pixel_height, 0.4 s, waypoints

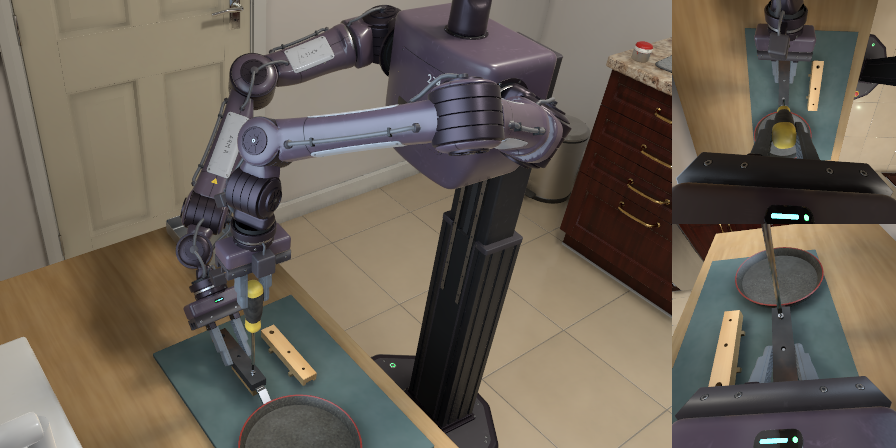R -114 986 901, 43 68 -59, -81 1 -59, 30. L -79 793 856, 0 100 0, 84 0 54, 29. Base. Camera 1042, 4 60 80, 100 -7 0

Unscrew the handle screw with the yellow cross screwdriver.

R236354056500500500470 L252298242500451500472 B500500500
